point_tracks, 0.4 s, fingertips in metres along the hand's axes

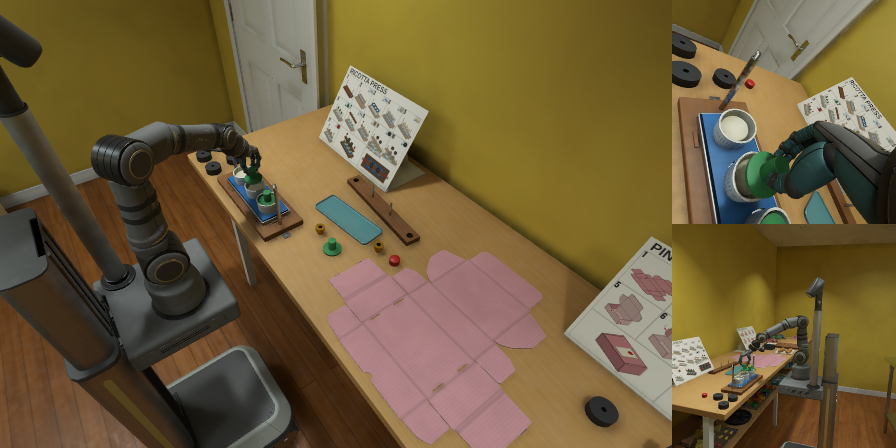R -265 -168 1251, 2 71 70, 42 -64 64, 17, tips 13 25 104, 20 54 105, 6 55 105. Base. Camera 1780, 0 -71 -71
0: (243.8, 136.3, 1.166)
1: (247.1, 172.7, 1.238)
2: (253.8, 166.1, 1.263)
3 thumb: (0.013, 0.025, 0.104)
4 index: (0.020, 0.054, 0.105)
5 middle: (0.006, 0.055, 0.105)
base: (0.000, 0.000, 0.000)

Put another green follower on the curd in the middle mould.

0: (245.7, 140.1, 1.182)
1: (249.9, 174.3, 1.259)
2: (253.9, 170.3, 1.274)
3 thumb: (0.014, 0.035, 0.101)
4 index: (0.019, 0.048, 0.103)
5 middle: (0.005, 0.049, 0.103)
